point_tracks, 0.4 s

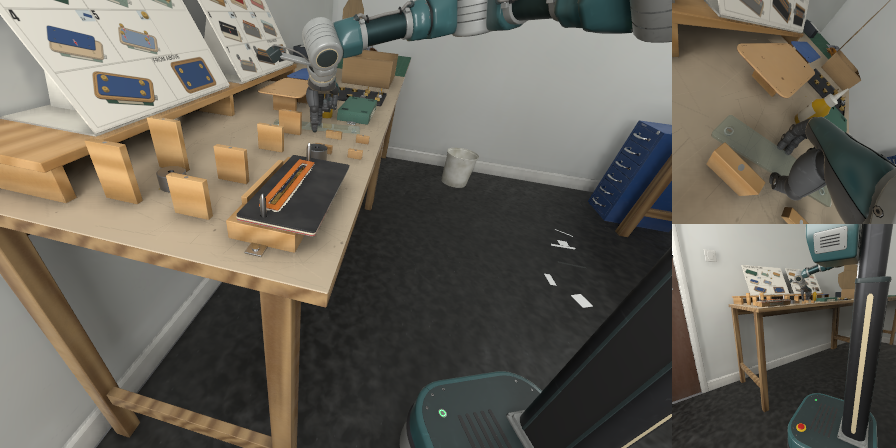R -54 -266 826, -7 80 59, 2 -59 80, 35, tips 15 22 124, 23 72 125, 6 72 125, -9 40 59, -21 41 53. Base. Camera 1075, 8 -82 -57
0: (316.1, 72.8, 0.755)
1: (313.6, 125.8, 0.804)
2: (315.1, 118.8, 0.848)
3: (0.015, 0.022, 0.124)
4: (0.023, 0.072, 0.125)
5: (0.006, 0.072, 0.125)
6: (-0.009, 0.040, 0.059)
7: (-0.021, 0.041, 0.053)
base: (0.000, 0.000, 0.000)

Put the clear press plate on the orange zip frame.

0: (319.5, 52.1, 0.741)
1: (317.4, 106.6, 0.796)
2: (317.7, 102.0, 0.828)
3: (0.016, 0.038, 0.121)
4: (0.023, 0.063, 0.123)
5: (0.006, 0.064, 0.123)
6: (-0.010, 0.041, 0.058)
7: (-0.021, 0.041, 0.051)
